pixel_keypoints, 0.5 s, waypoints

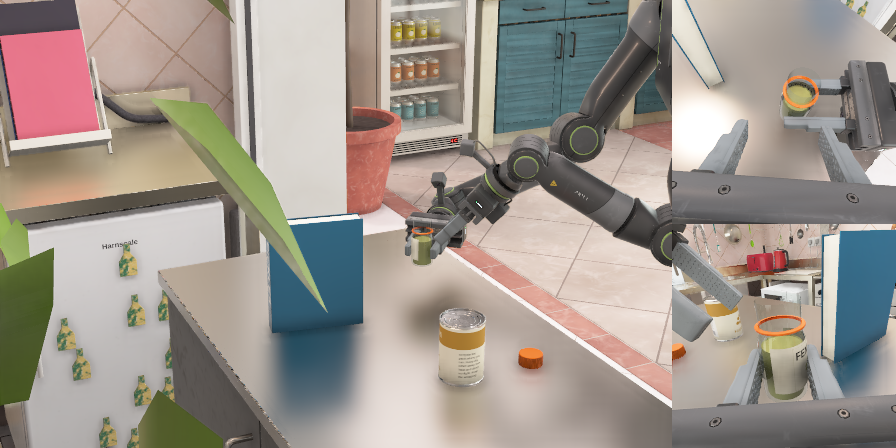R 160 49 2075, -36 40 -85, -93 -11 34, 38. L 206 11 2024, -60 60 53, 40 -35 85, 67. Camera 1728, -1 -94 -35

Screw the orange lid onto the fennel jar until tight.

R597503507577543511555536514 L680496451650563449654601445
